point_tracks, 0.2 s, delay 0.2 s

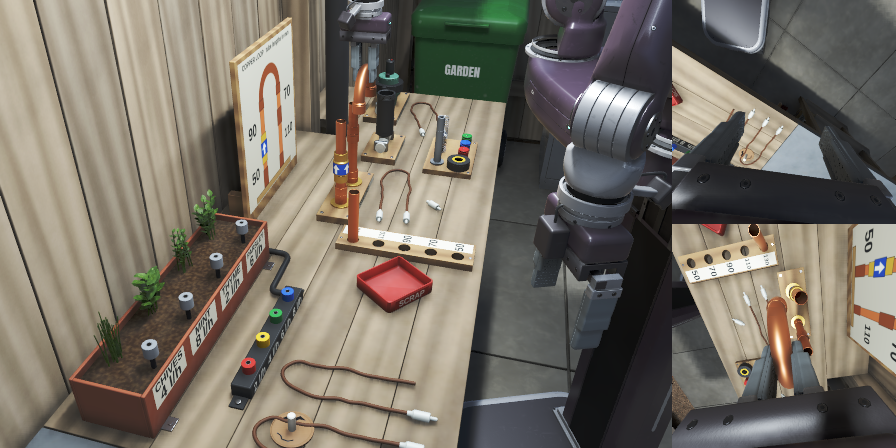R 60 -308 1273, 1 84 55, -96 -14 23, 22. L 256 91 693, -1 84 55, 14 54 -83, 94. Base. Camera 744, 0 -84 -55
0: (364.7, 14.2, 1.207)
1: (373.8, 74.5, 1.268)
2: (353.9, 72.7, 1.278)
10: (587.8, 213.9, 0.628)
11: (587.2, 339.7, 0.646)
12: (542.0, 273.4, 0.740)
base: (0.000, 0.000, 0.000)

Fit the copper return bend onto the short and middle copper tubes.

0: (358.3, 14.6, 1.210)
1: (362.1, 74.3, 1.274)
2: (352.7, 73.4, 1.278)
10: (588.0, 214.0, 0.628)
11: (587.4, 339.7, 0.646)
12: (542.2, 273.4, 0.740)
